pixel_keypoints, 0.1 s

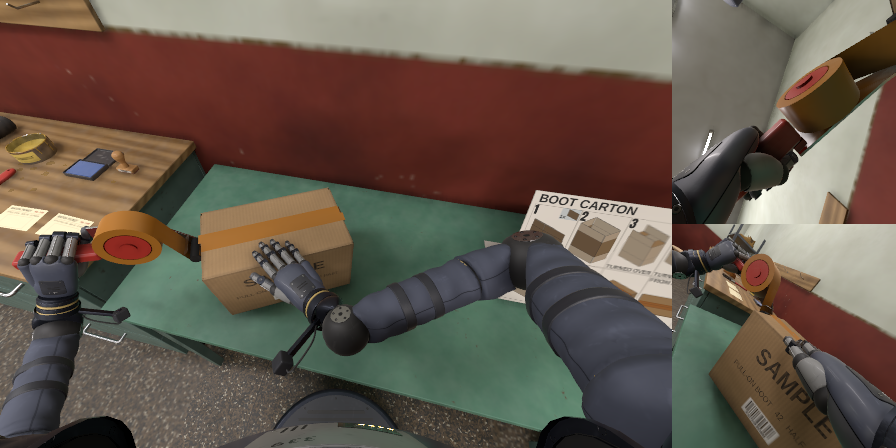R -112 143 592, -28 30 91, -59 -80 8, 29, tips 56 104 74, 27 143 96, 4 154 102, -18 145 97, -40 123 85. L -526 5 542, -11 -93 36, -46 37 81, 0, tips 39 -68 104, 21 -42 80, 6 -30 81, -8 -26 75, -18 -28 73. Base. Head 0 52. Camera 1462, 0 -62 -79

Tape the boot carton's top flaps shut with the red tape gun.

R456589514454608510445589510t499500500i500495505m502488511r500497503l500500500 L227592506244506506240501506t499493496i500500498r500501498l503501496 B500500500 E500499
